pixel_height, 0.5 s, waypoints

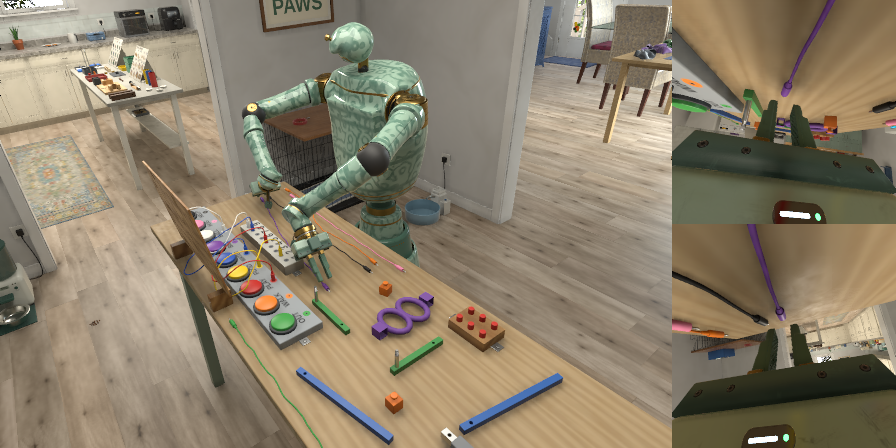R -354 797 1646, -34 63 70, -90 1 -44, 19. L -84 794 1060, 36 71 -61, 87 -2 49, 20. Base. Camera 836, -3 50 86, 100 6 0

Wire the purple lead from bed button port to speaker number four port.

R261198015500504500501 L323283015500501500501 B500500500
